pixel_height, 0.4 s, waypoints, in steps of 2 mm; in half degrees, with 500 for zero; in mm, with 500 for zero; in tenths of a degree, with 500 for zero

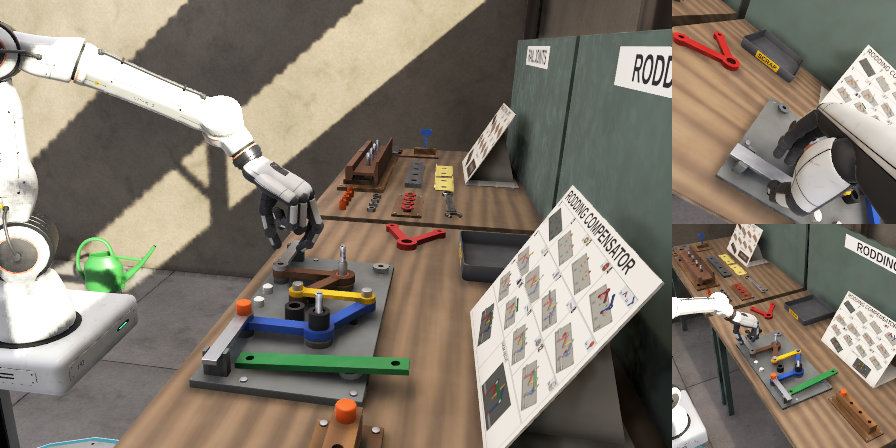R -94 411 1133, 0 100 0, 98 0 -18, 35, tips 21 38 176, 34 94 178, 9 95 178, -14 57 94, -31 55 85. Base. Camera 1341, 1 31 95, 100 -2 0

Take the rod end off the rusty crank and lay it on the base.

R288250454500500500486t500507500i500492500m500493500r500500499l500500500 B500501500
